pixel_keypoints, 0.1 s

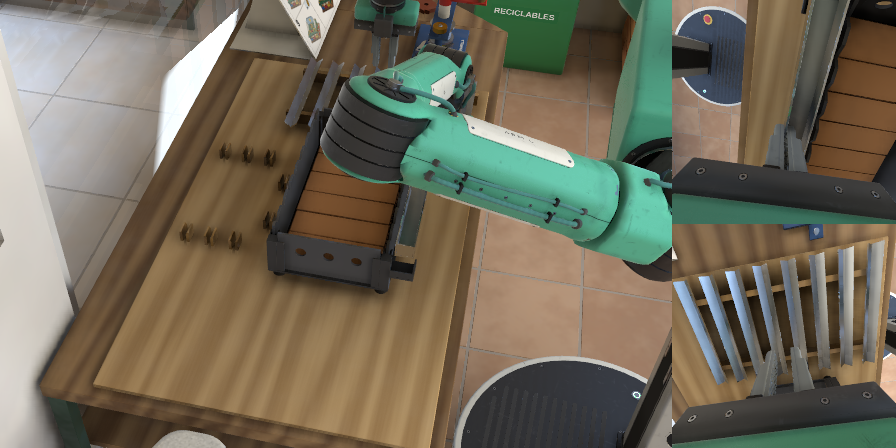R 90 -310 1704, -2 70 71, 98 16 -14, 18. L 154 -78 1484, -1 71 71, -98 -16 14, 2. Base. Camera 1121, 2 -71 -71

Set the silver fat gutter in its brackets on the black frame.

R550171500 L597351505585436504595438505 B500500500
